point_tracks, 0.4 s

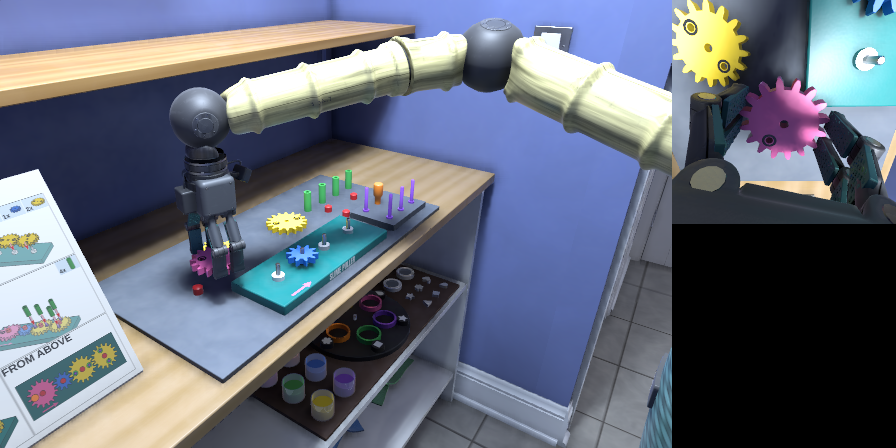R -200 52 819, -1 89 45, 60 37 -71, 81. Base. Camera 491, 0 -89 -45
0: (207.8, 187.8, 0.764)
1: (202.8, 242.1, 0.855)
2: (228.9, 267.4, 0.783)
base: (0.000, 0.000, 0.000)

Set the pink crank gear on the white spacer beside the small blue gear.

0: (248.7, 182.6, 0.758)
1: (230.8, 244.6, 0.828)
2: (278.2, 256.0, 0.795)
